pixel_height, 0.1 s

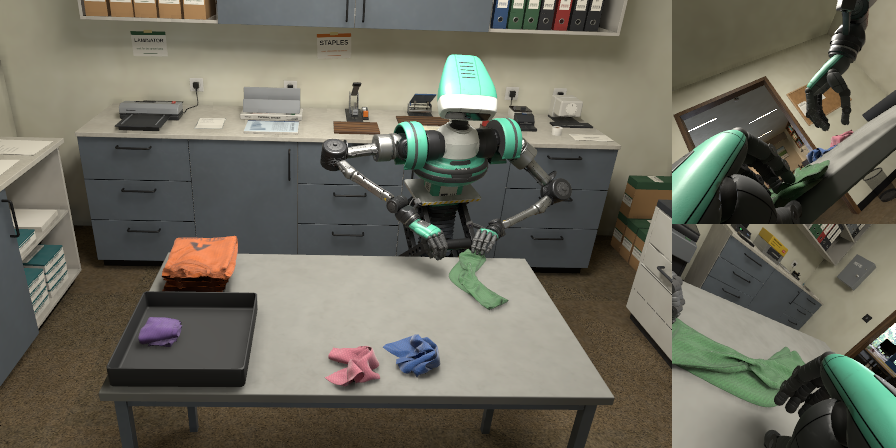R 378 953 1735, 27 94 -22, 73 -35 -58, 26, tips 15 27 124, 21 67 125, 4 67 125, -13 68 121, -27 70 110. L 544 1000 1843, -43 53 -73, 26 85 46, 15, tips 15 -32 124, 21 -63 125, 4 -62 125, -13 -61 121, -28 -63 109. Base. Camera 1012, 1 44 90, 100 -3 0

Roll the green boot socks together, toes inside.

R435254059500500500499t500500500i500499500m500500500r500500500l500500500 L474252013500500500499t500499499i500501499m500501499r500501500l501501500 B500500500
